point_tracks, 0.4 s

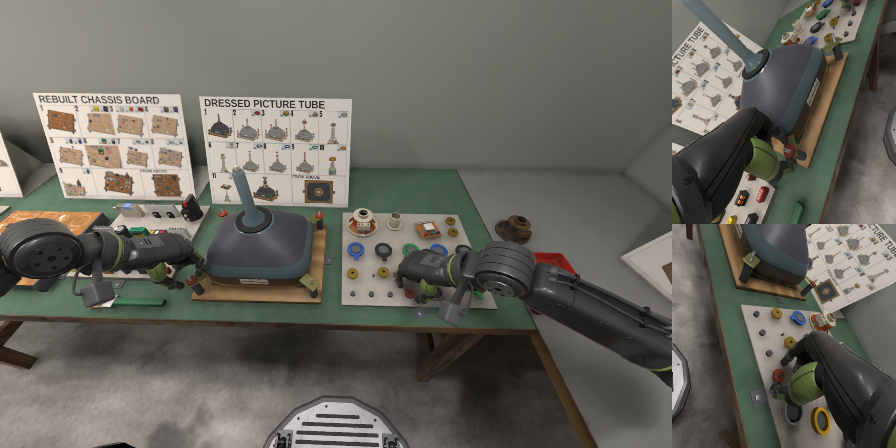R 163 147 553, 0 67 74, -68 -54 50, 19, tips 15 23 125, 15 71 126, 7 43 74, -10 41 66, -22 39 60. L -304 111 521, 0 67 74, -67 56 -50, 15, tips 15 -25 124, 15 -66 125, 7 -45 63, -10 -43 56, -22 -41 51. Base. Head 2 47. Camera 524, 0 -68 -73
0: (422.7, 258.9, 0.464)
1: (416.3, 296.1, 0.543)
2: (401.6, 284.1, 0.563)
3: (0.015, 0.023, 0.125)
4: (0.015, 0.071, 0.126)
5: (0.007, 0.043, 0.074)
6: (-0.010, 0.041, 0.066)
7: (-0.022, 0.039, 0.060)
10: (157.7, 240.9, 0.432)
11: (180.1, 282.2, 0.512)
12: (196.2, 271.0, 0.530)
13: (0.015, -0.025, 0.124)
14: (0.015, -0.066, 0.125)
15: (0.007, -0.045, 0.063)
16: (-0.010, -0.043, 0.056)
17: (-0.022, -0.041, 0.051)
base: (0.000, 0.000, 0.000)
head: (0.031, 0.821)

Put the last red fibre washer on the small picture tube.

0: (421.9, 260.1, 0.467)
1: (413.4, 295.0, 0.549)
2: (403.0, 286.5, 0.562)
3: (0.015, 0.031, 0.125)
4: (0.015, 0.061, 0.126)
7: (-0.021, 0.039, 0.060)
10: (153.0, 235.0, 0.421)
11: (175.4, 279.0, 0.500)
12: (194.3, 266.2, 0.520)
13: (0.015, -0.023, 0.124)
14: (0.015, -0.071, 0.125)
15: (0.006, -0.044, 0.072)
16: (-0.010, -0.039, 0.063)
17: (-0.021, -0.039, 0.058)
